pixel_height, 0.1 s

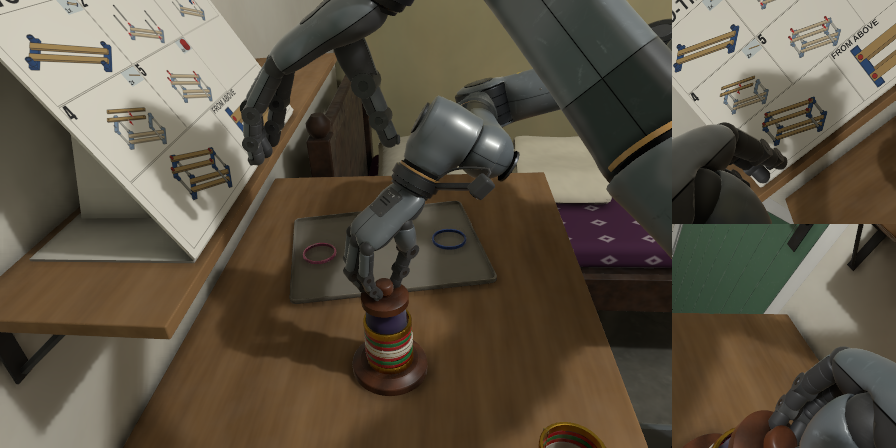R 20 452 563, 0 100 -1, -92 0 -39, 16, tips 16 32 122, 25 65 125, 6 65 124, -14 60 121. L -30 185 460, 0 100 0, 99 0 -16, 96, tips 17 13 122, 29 -106 123, 6 -107 125, -18 -107 121. Camera 617, -6 53 85, 99 11 0

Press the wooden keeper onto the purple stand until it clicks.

R385282166500500500501t500499500i500501500m500501500r500501500 L326136432
